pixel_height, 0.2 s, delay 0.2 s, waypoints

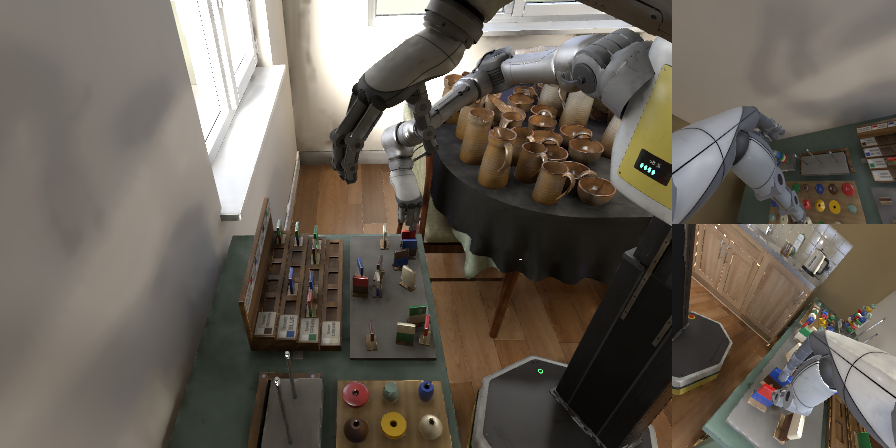R 177 788 948, 0 100 -5, 12 -5 -99, 6, tips 16 34 134, 17 66 136, 7 47 81, -11 44 72. L 53 290 489, 0 100 0, 91 0 41, 104, tips 9 10 133, 25 -112 135, 6 -113 135, -11 -113 131. Base. Camera 888, -2 64 77, 100 3 0

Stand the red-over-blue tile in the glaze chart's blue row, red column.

R409225091500500500498t500502500i500498500m500500500r500500500 L385151599500500500500 B501500500
